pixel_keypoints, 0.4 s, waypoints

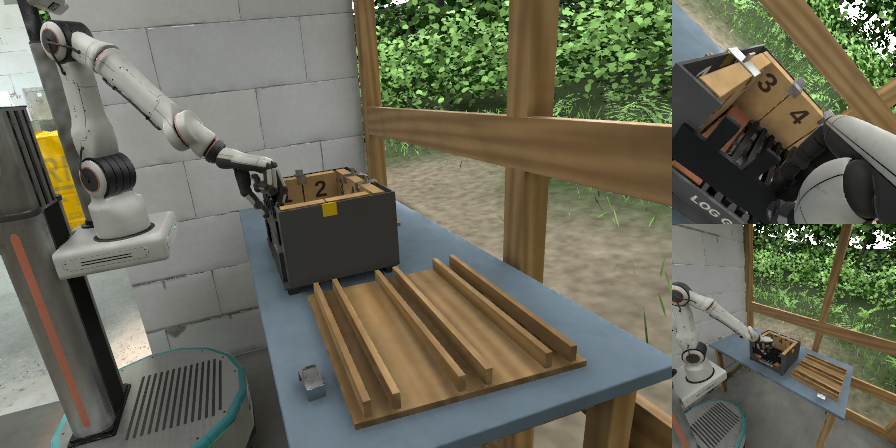R -180 -38 1118, 30 94 18, 93 -33 17, 0, tips 21 55 176, 33 76 178, 10 77 178, -14 61 79, -31 59 72. Base. Camera 475, -11 -94 -32

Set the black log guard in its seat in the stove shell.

R420429506431493508438491508t504531487i496484493m498485492r500500500l501500500 B500500500
